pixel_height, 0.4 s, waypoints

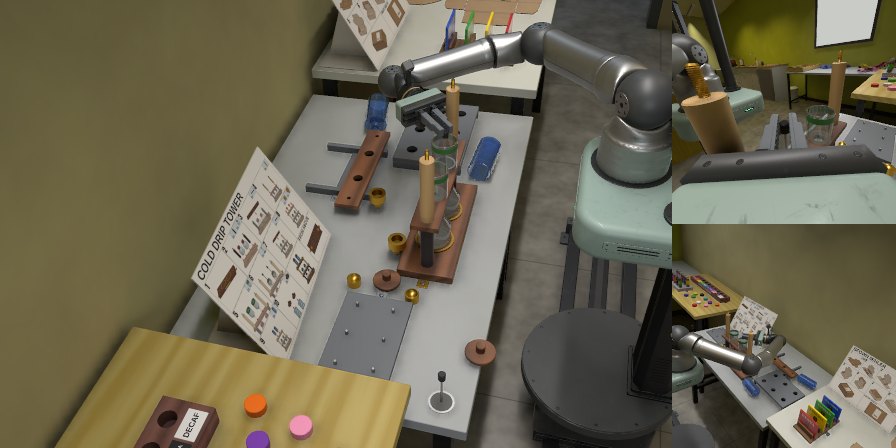R 158 960 1347, 44 3 -90, -90 0 -44, 13. Camera 1217, -6 67 74, 100 8 0

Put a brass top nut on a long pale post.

R443127260500500500517
